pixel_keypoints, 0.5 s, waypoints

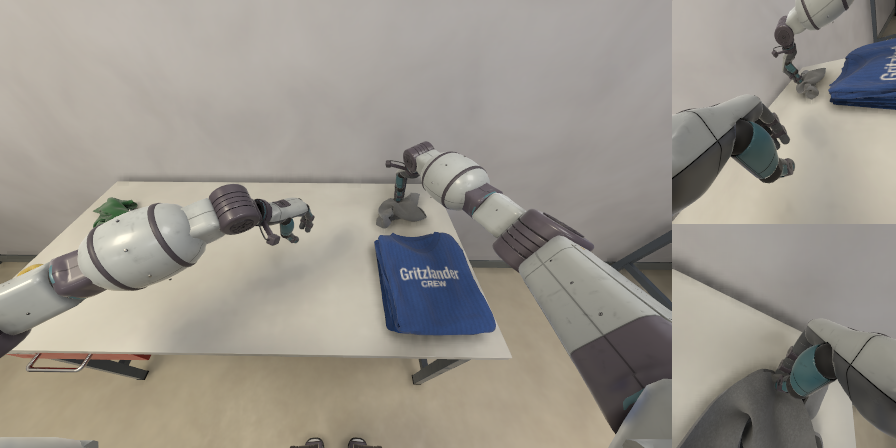R 278 -124 1001, -4 81 59, 18 -57 80, 0, tips 21 43 154, 29 62 155, 5 60 155. L -111 26 694, 8 57 81, -58 70 -43, 28, tips 22 -34 153, 30 -82 154, 6 -82 154. Base. Head 0 48. Camera 1498, 0 -67 -74

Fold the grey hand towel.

R569409448563450461563447460t505541482i500477489m502488493 L454474500458521497469502503t500500500 B500500500
